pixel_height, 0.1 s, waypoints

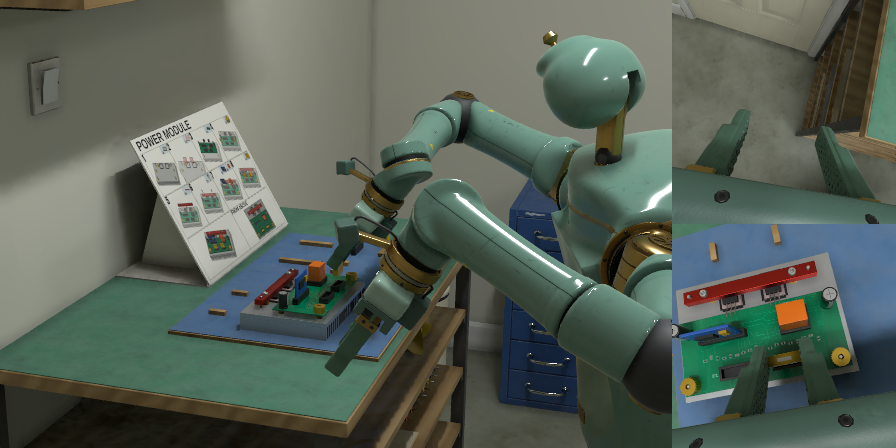R 8 599 1809, -52 83 18, 32 0 95, 28. L 13 520 1219, -54 83 13, 24 1 97, 60. Camera 702, 0 29 96, 100 -1 0

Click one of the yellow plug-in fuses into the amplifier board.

R338262095499500500490 L344351182499501500500
